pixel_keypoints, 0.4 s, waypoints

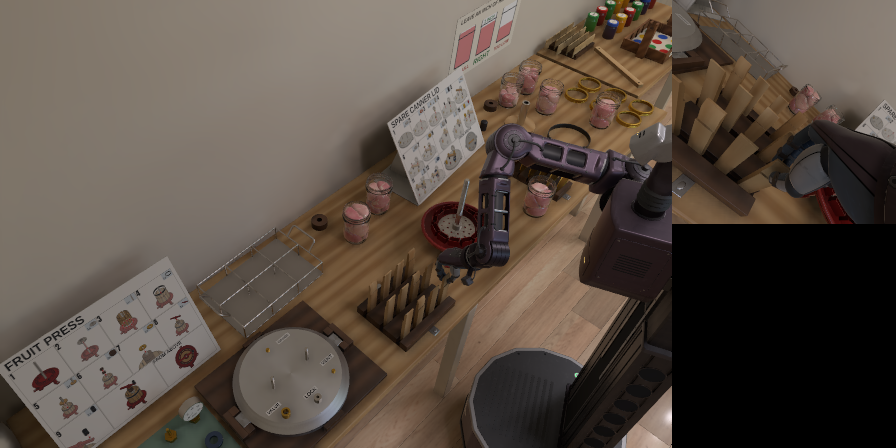R 292 142 1502, 0 68 74, -70 -52 48, 7, tips 13 28 104, 20 47 106, 5 49 105, -8 34 56, -18 32 50. Base. Camera 1331, 0 -68 -74

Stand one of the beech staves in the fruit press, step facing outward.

R615535500611582501605575499t500501500i500497500m500497500r500500499l500500500 B500500500
